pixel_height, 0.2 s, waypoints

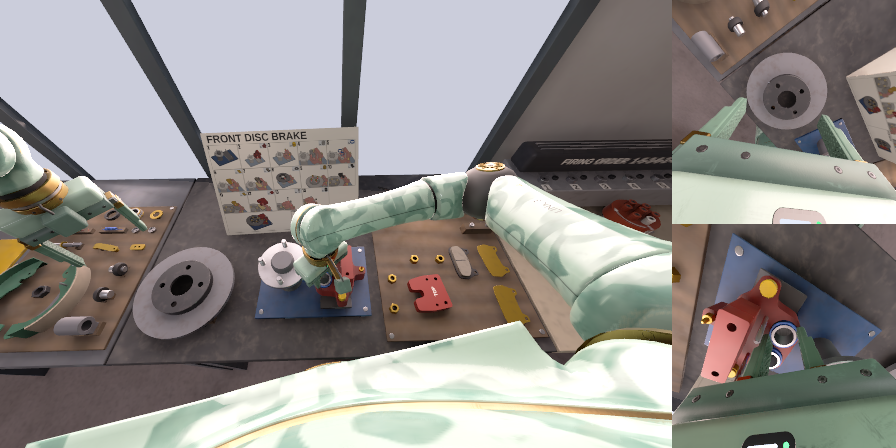R -30 520 217, 0 100 0, -72 0 -69, 35. L -438 371 227, 0 100 -1, 69 0 73, 100. Base. Head -12 54. Camera 594, 0 81 59, 100 0 0

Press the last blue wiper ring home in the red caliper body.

R323277066500500500500 L108240224 B500500500
